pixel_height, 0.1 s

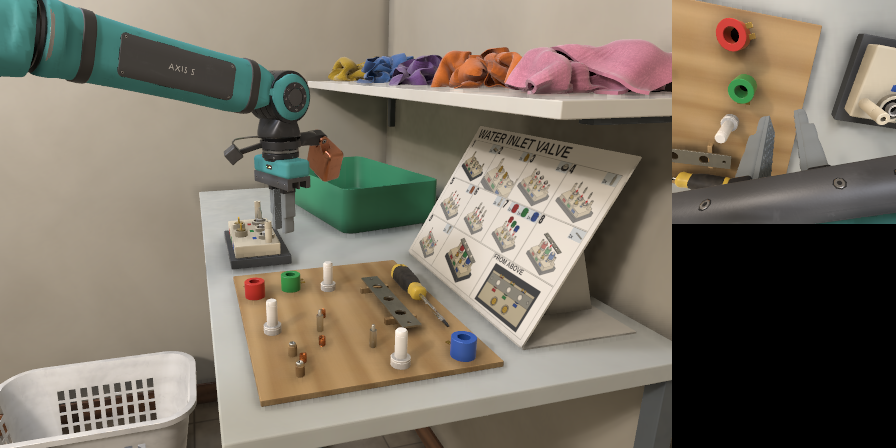R -96 263 902, 0 100 1, -62 0 79, 21. Camera 376, 0 28 96, 100 1 0

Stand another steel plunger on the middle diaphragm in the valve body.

R293240104499520500500
